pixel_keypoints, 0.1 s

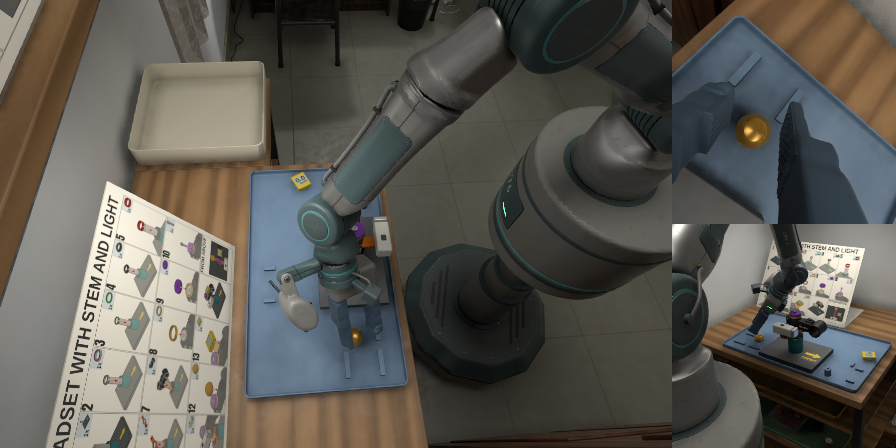R 25 205 725, 14 88 45, -88 32 -35, 41. Camera 801, 3 -48 -88

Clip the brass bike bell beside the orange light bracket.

R505589508527659508498680507
